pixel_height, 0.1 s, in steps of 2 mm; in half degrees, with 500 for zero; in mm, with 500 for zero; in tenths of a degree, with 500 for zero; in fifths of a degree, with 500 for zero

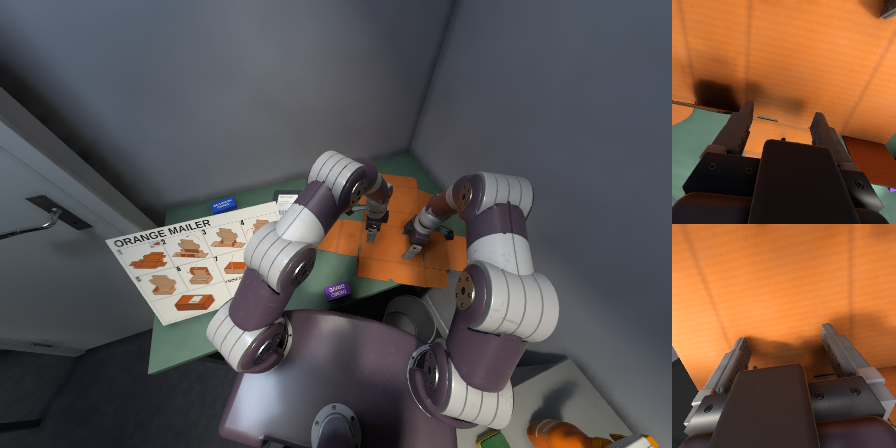R 263 721 425, -18 98 3, 18 0 98, 94. L 133 693 471, 4 100 7, -16 8 -98, 75. Base. Head 12 54. Camera 1517, 0 81 58, 100 0 0

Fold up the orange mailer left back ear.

R405245392498499501501 L369241411499501501519 B500500500
